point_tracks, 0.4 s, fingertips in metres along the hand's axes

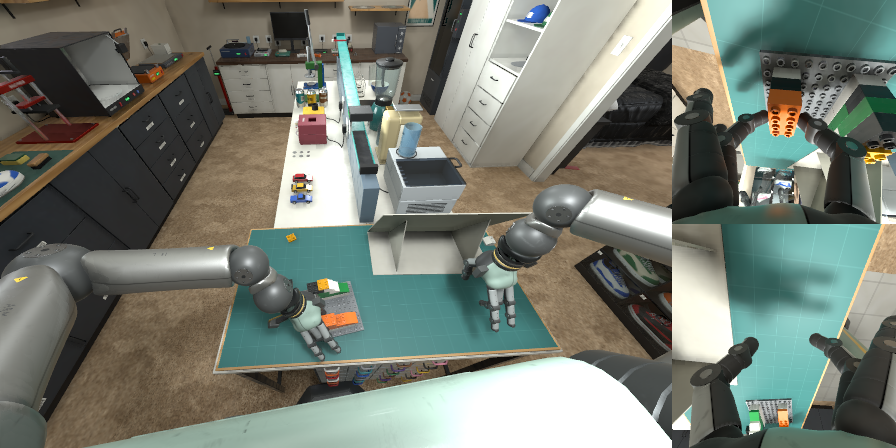R 383 178 617, 0 65 76, 23 74 -64, 59, tips 0 -39 145, 23 102 129, 0 38 146, -23 102 129. L -34 268 620, 39 56 73, -20 -72 66, 30, tips 0 24 143, 23 -84 143, 0 -24 146, -23 -78 145. Base. Camera 718, 0 -65 -76
0: (497.7, 265.5, 0.527)
1: (465.2, 274.9, 0.643)
2: (483.3, 301.5, 0.592)
3 thumb: (0.000, -0.039, 0.145)
4 index: (0.023, 0.102, 0.129)
5 middle: (0.000, 0.038, 0.146)
6 ring: (-0.023, 0.102, 0.129)
10: (300.9, 307.7, 0.533)
11: (321.3, 310.9, 0.637)
12: (324.3, 329.1, 0.604)
13 thumb: (0.000, 0.024, 0.143)
14 index: (0.023, -0.084, 0.143)
15 middle: (0.000, -0.024, 0.146)
16 ring: (-0.023, -0.078, 0.145)
base: (0.000, 0.000, 0.000)

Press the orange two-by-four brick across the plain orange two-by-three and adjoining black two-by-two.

0: (497.7, 265.6, 0.526)
1: (465.2, 274.9, 0.643)
2: (483.4, 301.7, 0.592)
3 thumb: (0.000, -0.040, 0.145)
4 index: (0.023, 0.102, 0.130)
10: (297.6, 302.8, 0.517)
11: (317.1, 301.5, 0.633)
12: (323.4, 330.5, 0.580)
13 thumb: (0.000, 0.039, 0.144)
14 index: (0.023, -0.097, 0.134)
15 middle: (0.000, -0.039, 0.147)
16 ring: (-0.023, -0.099, 0.132)
